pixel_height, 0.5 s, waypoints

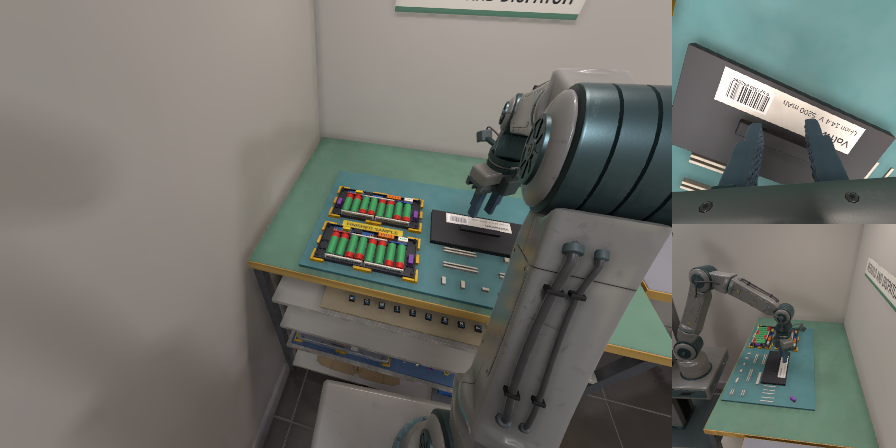R 342 448 483, 0 100 -2, 97 0 26, 34. Base. Camera 515, 0 72 70, 100 0 0

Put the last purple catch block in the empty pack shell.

R540208061501471501500 B500500500
